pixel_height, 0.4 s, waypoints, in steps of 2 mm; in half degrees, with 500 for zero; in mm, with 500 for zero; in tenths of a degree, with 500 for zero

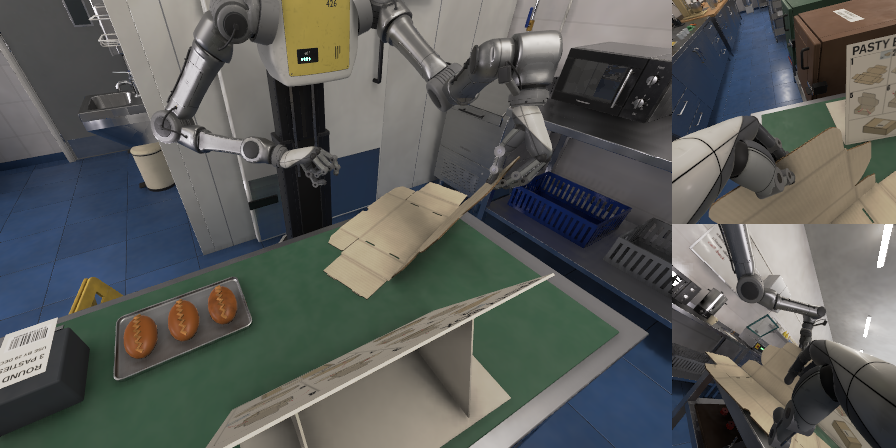R -23 453 789, 67 72 -21, 68 -70 -22, 22, tips 15 24 122, 17 77 124, 7 47 80, -11 43 72. L 325 328 552, -43 90 5, -61 -33 72, 0, tips 18 -44 134, 25 -58 136, 6 -56 135, -11 -53 131. Base. Camera 1420, -1 62 78, 100 2 0

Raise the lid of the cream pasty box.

R330178483500500500501t500500500i500501500m500500499r500500500 L479190544499533500500t504462479i495525487m500509495r500506497 B500500500
